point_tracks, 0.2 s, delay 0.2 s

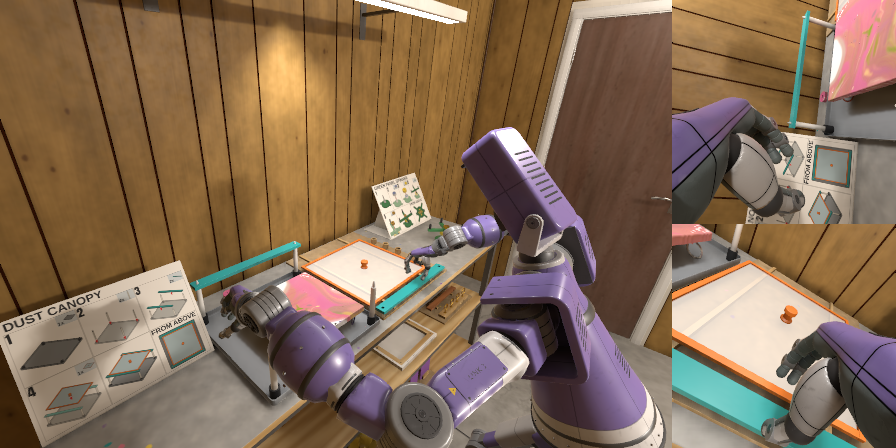R 314 195 1308, -13 92 37, -71 -35 61, 48, tips 15 15 124, 23 78 125, 7 78 125, -10 40 66. L -248 225 750, -67 63 38, 6 57 -82, 38, tips 15 -20 125, 24 -73 126, 7 -73 125, -10 -40 66. Base. Camera 1644, 1 -92 -40
0: (421.5, 245.2, 1.263)
1: (422.0, 276.2, 1.287)
2: (407.2, 268.7, 1.328)
3: (0.015, 0.015, 0.124)
4: (0.023, 0.078, 0.125)
5: (0.007, 0.078, 0.125)
6: (-0.010, 0.040, 0.066)
10: (256.3, 293.0, 0.704)
11: (222.8, 333.0, 0.726)
12: (228.1, 312.1, 0.774)
13: (0.015, -0.020, 0.125)
14: (0.024, -0.073, 0.126)
15: (0.007, -0.073, 0.125)
16: (-0.010, -0.040, 0.066)
base: (0.000, 0.000, 0.000)

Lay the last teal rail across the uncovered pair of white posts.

0: (421.3, 247.8, 1.267)
1: (421.8, 278.7, 1.290)
2: (407.0, 271.0, 1.332)
6: (-0.010, 0.041, 0.066)
10: (256.3, 293.1, 0.704)
11: (222.8, 333.0, 0.726)
12: (228.1, 312.2, 0.774)
14: (0.023, -0.072, 0.126)
